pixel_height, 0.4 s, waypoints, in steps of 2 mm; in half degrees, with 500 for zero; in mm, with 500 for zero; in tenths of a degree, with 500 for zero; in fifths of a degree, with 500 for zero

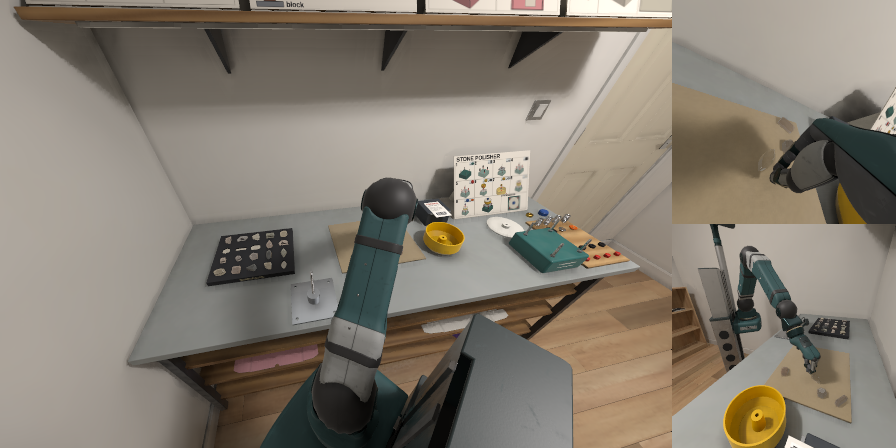R 225 636 735, -4 100 2, 40 0 92, 0, tips 15 40 125, 17 51 126, 7 44 71. Base. Head -51 39. Camera 1443, 0 63 78, 100 0 0

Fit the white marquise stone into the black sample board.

R385234393498493496500t500502500i500497499m500500500 E500500
